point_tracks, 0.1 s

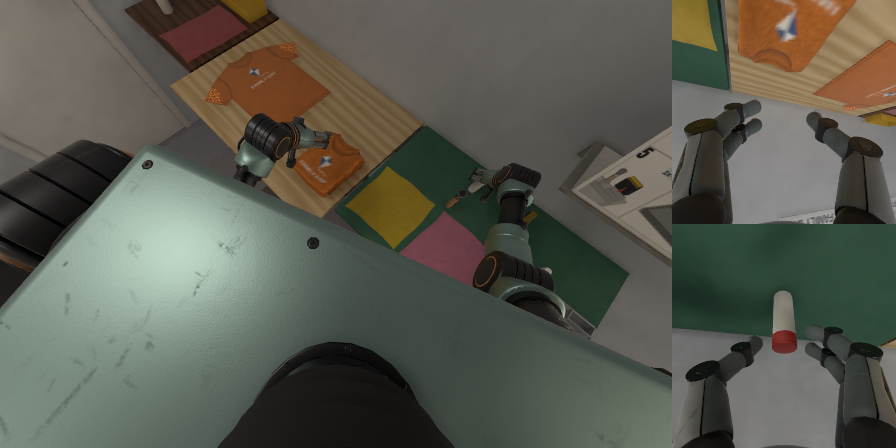R 540 -156 811, 27 -17 95, -86 -48 16, 47, tips 0 -33 145, 12 32 147, -12 32 147. L -64 -265 658, 31 -39 87, -90 -41 14, 50, tips 0 34 146, 12 -33 147, -12 -33 147. Base. Camera 817, 0 -31 -95
0: (498.1, 179.4, 0.697)
1: (493.2, 184.2, 0.806)
2: (475.2, 175.9, 0.817)
3: (0.000, -0.033, 0.145)
4: (0.012, 0.032, 0.147)
5: (-0.012, 0.032, 0.147)
10: (294.1, 134.4, 0.554)
11: (302.6, 128.5, 0.663)
12: (323.7, 136.9, 0.653)
13: (0.000, 0.034, 0.146)
14: (0.012, -0.033, 0.147)
15: (-0.012, -0.033, 0.147)
base: (0.000, 0.000, 0.000)

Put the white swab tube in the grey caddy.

0: (495.3, 179.2, 0.717)
1: (489.6, 183.3, 0.827)
2: (474.5, 176.3, 0.836)
3: (0.000, -0.028, 0.145)
4: (0.012, 0.027, 0.147)
5: (-0.012, 0.027, 0.147)
